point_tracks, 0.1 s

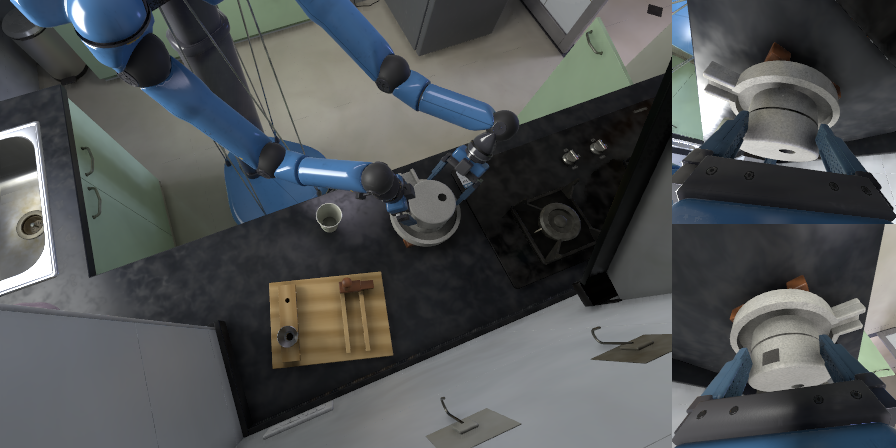R 206 -53 982, 49 23 84, -10 -94 32, 94. L 320 -104 998, -43 64 64, 69 69 -22, 94. Base. Camera 1036, 0 -32 -95
0: (392.1, 191.5, 0.881)
1: (410.2, 223.1, 0.964)
2: (403.6, 186.4, 1.000)
10: (472.9, 156.3, 0.921)
11: (459.8, 200.7, 0.986)
12: (429.9, 174.8, 1.011)
base: (0.000, 0.000, 0.000)

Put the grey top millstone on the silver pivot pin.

0: (393.7, 189.7, 0.882)
1: (413.7, 219.7, 0.963)
2: (406.5, 185.2, 0.998)
10: (469.3, 158.9, 0.924)
11: (453.9, 202.4, 0.987)
12: (426.8, 177.0, 1.011)
